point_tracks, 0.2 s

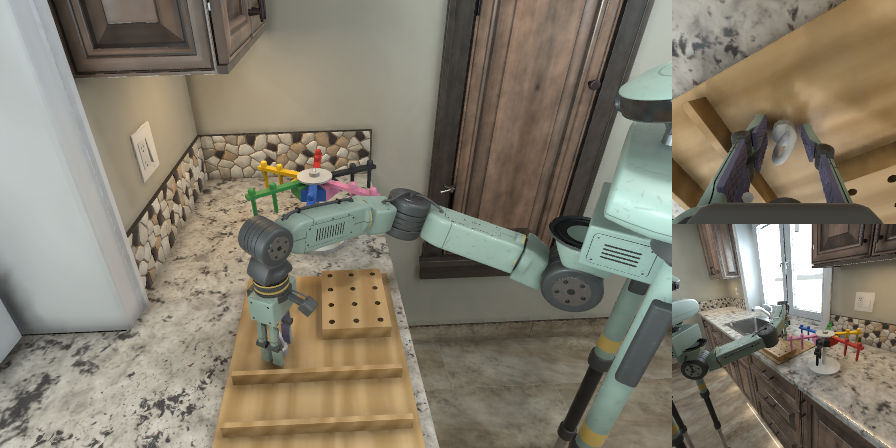R -110 236 817, 2 85 52, 41 -48 77, 43. Base. Camera 654, -2 -85 -52
0: (272.6, 297.1, 0.754)
1: (270.2, 355.5, 0.792)
2: (286.9, 332.5, 0.841)
base: (0.000, 0.000, 0.000)

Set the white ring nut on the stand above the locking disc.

0: (272.5, 297.1, 0.754)
1: (273.3, 351.0, 0.801)
2: (284.0, 336.4, 0.832)
